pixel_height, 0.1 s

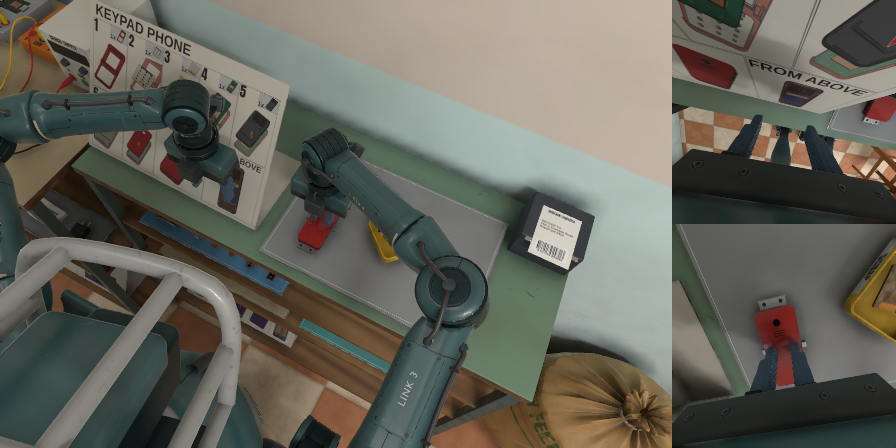R 18 793 462, 1 100 1, 89 0 -45, 19. L -186 722 476, 0 100 1, 89 0 -45, 58. Base. Camera 826, 5 87 49, 100 -6 0

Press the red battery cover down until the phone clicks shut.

R322211052500500500499 L212186104500500500500 B500500500
